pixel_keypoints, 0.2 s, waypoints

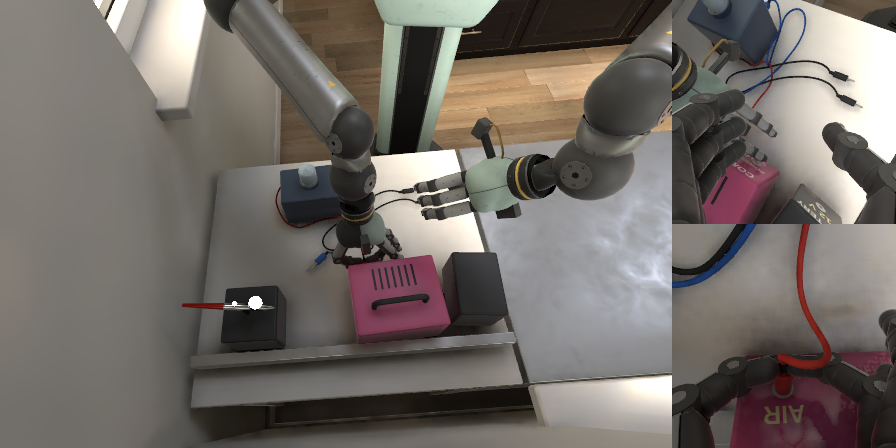R 61 83 721, 15 68 72, 97 -23 2, 4, tips 0 -13 128, 23 78 145, 0 9 131, -23 83 143. L 185 -55 602, -48 5 88, 82 -34 46, 60, tips 0 40 145, 23 -38 146, 0 -38 147, -23 -38 147. Base. Camera 1470, -6 -47 -88

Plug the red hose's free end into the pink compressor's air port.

R524504489525564490533561490t500516490i500501500m500474480r500505496 L664436500t500500500i500500500m500500500r500499500 B500500500
